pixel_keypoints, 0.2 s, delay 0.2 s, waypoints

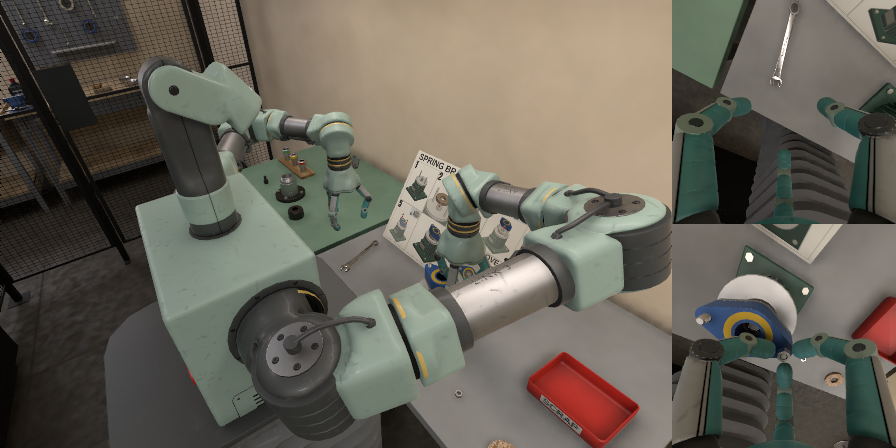R 262 133 810, 11 82 57, 48 45 -75, 21, tips 0 -19 132, 16 9 132, -16 10 132. L 25 -22 1016, 10 82 57, 99 -12 -1, 81, tips 0 49 147, 42 -24 147, -42 -24 147. Base. Camera 758, -10 -82 -57

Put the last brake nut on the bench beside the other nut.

R624525501623580500615600500t500500500i501500500m501499500 L504428500528483500489491500t500500500i500500500m500500500 B501500500
